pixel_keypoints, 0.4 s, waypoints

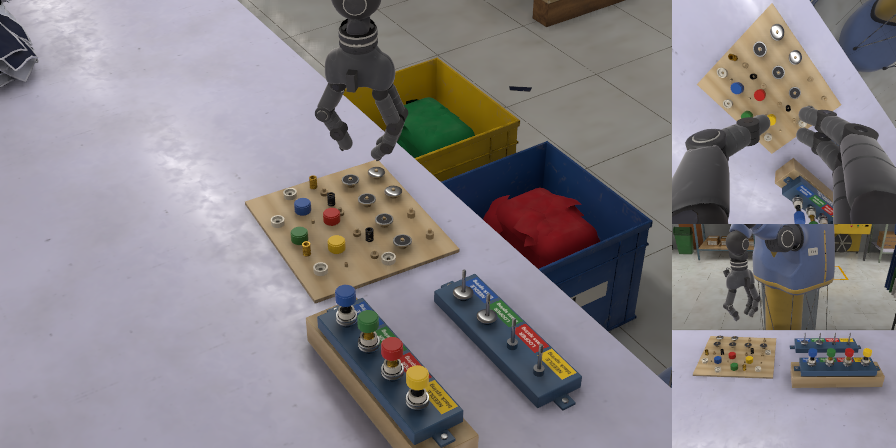R 44 -135 1829, 5 79 61, 95 15 -27, 36, tips 0 -30 176, 15 29 178, -15 28 178. Base. Camera 2124, -4 -78 -62

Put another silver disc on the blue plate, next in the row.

R550276548536363547567370547t500500500i500500500m500500500 B500500500
